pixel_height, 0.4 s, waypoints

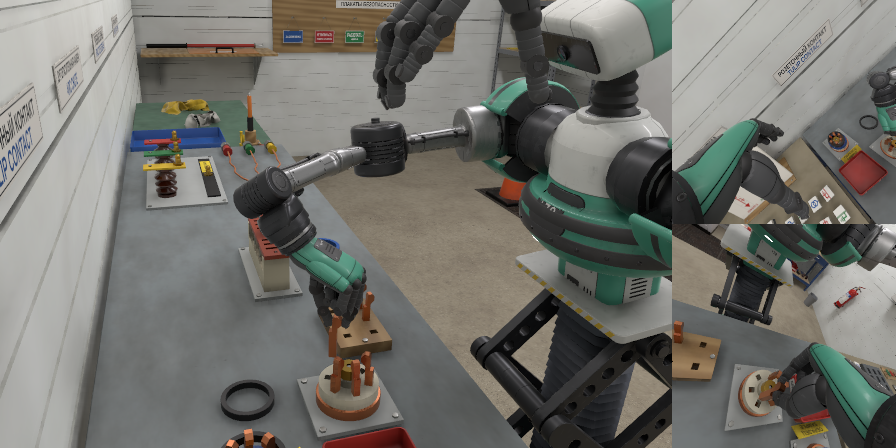R 14 449 709, 1 100 0, 98 -1 -18, 2, tips 15 33 124, 16 57 125, 7 44 64, -10 41 57, -21 40 51. L 100 66 430, 0 100 1, 99 0 12, 96, tips 15 12 123, 21 -106 124, 4 -106 125, -13 -107 122, -28 -104 102. Base. Camera 591, 1 39 92, 100 -2 0

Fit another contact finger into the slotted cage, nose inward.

R333333123500504501498t501511497i502489496m500501499r500502499l500500500 L465086526 B500500500
